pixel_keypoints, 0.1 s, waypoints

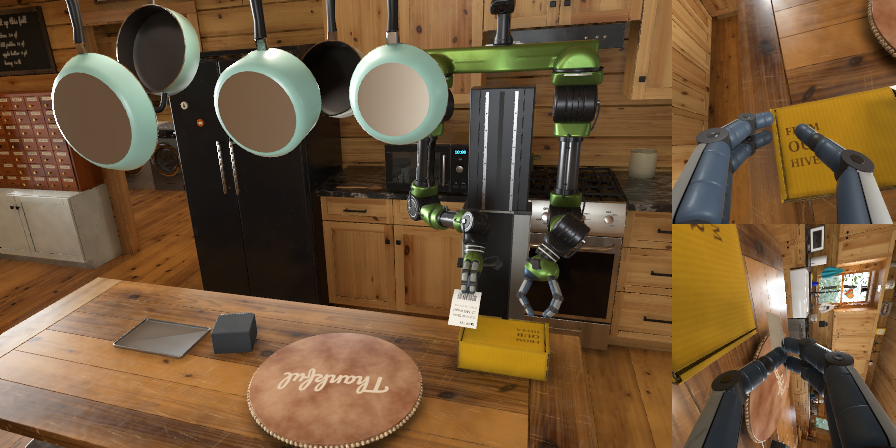R 379 192 1454, -31 61 -73, -17 -79 -59, 0, tips 0 -5 144, 12 6 146, -12 6 146. L 540 233 1348, -15 96 -26, -80 4 60, 23, tips 0 21 145, 12 -20 147, -12 -20 147. Base. Camera 1818, -7 -93 -35

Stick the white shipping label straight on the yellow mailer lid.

R634557501630602500630595500t500521488i500482491m500482490 L703563500690628502710630499t500500500i500500500m500500500 B506551500
